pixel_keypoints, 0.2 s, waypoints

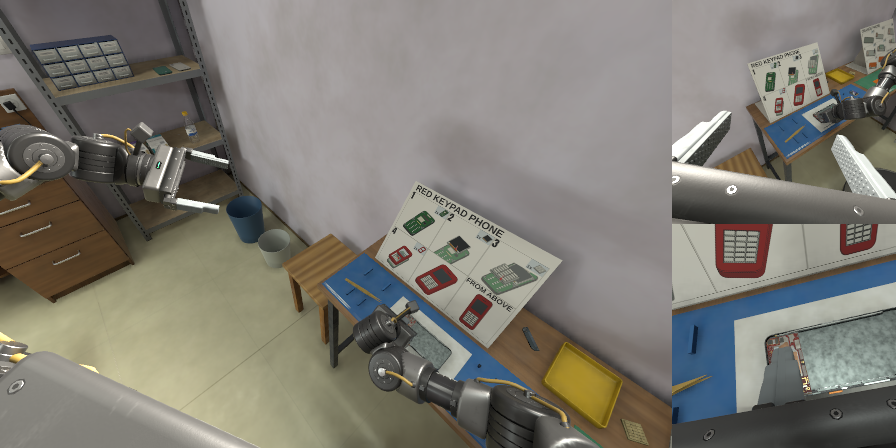R 196 279 791, 53 18 83, 66 53 -54, 0. L -250 -82 585, 92 17 37, 4 86 -51, 110. Camera 775, 0 -71 -70

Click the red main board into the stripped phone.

R552653506563640508571651503 L317420503377478503388407503
